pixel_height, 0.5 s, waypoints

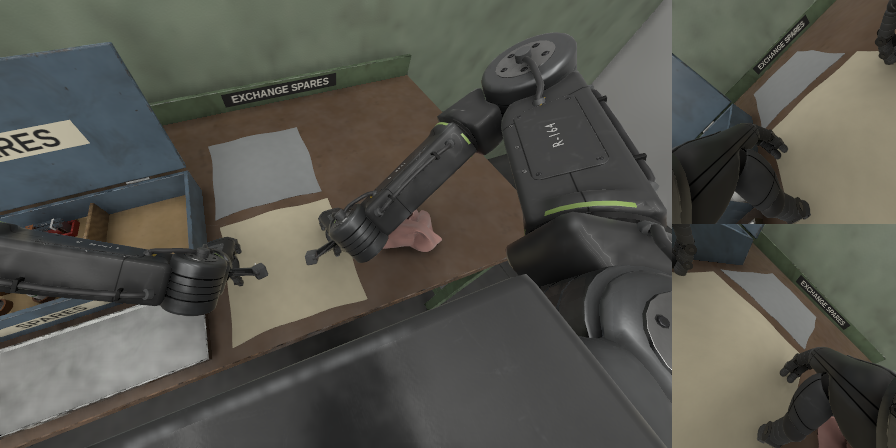R -10 511 277, 0 100 -1, -34 1 94, 60, tips 12 3 104, 20 76 105, 5 76 105, -8 34 56, -18 32 50. L -207 501 206, 0 100 0, 34 0 -94, 60, tips 12 -3 104, 20 -76 105, 5 -76 105, -8 -33 55, -18 -33 50. Base. Head -20 58. Camera 540, 0 85 53, 100 0 0

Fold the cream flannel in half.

R330241014500500500501t500500500i500500500m500500500r500500500l500500499 L240270013500500500501t500500500i500501500m500501500r500500500l501500499 B500500500
